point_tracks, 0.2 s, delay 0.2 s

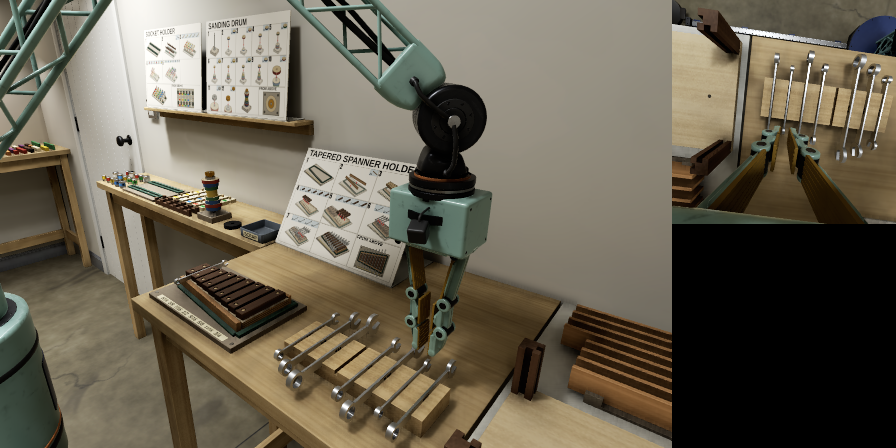R 147 177 663, 1 94 35, -75 -22 62, 15. Base. Camera 481, -1 -94 -34
0: (433.4, 266.6, 0.622)
1: (437.6, 339.2, 0.652)
2: (418.0, 330.5, 0.674)
base: (0.000, 0.000, 0.000)

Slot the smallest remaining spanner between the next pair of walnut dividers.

0: (431.8, 284.3, 0.633)
1: (436.5, 355.4, 0.662)
2: (417.2, 346.5, 0.684)
